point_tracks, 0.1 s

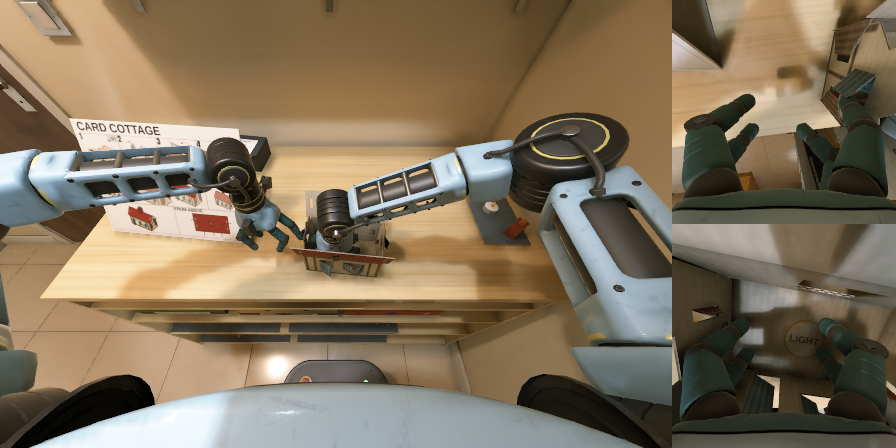R -5 73 604, -1 42 91, 100 -5 4, 71, tips 19 -44 132, 19 44 131, -19 46 131, -19 -44 131. L -152 39 532, 7 60 80, 99 6 -12, 87, tips 18 66 131, 19 -38 131, -19 -38 131, -19 23 131. Base. Head 0 54. Camera 551, 0 -59 -81
0: (333.7, 233.5, 0.495)
1: (316.4, 251.2, 0.602)
2: (350.1, 249.2, 0.606)
3: (0.019, -0.044, 0.132)
4: (0.019, 0.044, 0.131)
5: (-0.019, 0.046, 0.131)
6: (-0.019, -0.044, 0.131)
10: (252.8, 206.3, 0.436)
11: (292.7, 240.9, 0.526)
12: (249.7, 238.0, 0.539)
13: (0.018, 0.066, 0.131)
14: (0.019, -0.038, 0.131)
15: (-0.019, -0.038, 0.131)
16: (-0.019, 0.023, 0.131)
base: (0.000, 0.000, 0.000)
head: (-0.001, 0.941)

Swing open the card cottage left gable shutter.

0: (333.7, 235.7, 0.501)
1: (316.7, 252.6, 0.608)
2: (350.3, 250.5, 0.612)
3: (0.019, -0.044, 0.131)
4: (0.019, 0.043, 0.131)
5: (-0.019, 0.043, 0.132)
6: (-0.019, -0.044, 0.132)
10: (253.5, 201.7, 0.451)
11: (292.3, 236.1, 0.540)
12: (250.5, 233.4, 0.553)
14: (0.019, -0.037, 0.131)
15: (-0.019, -0.037, 0.131)
16: (-0.019, 0.022, 0.131)
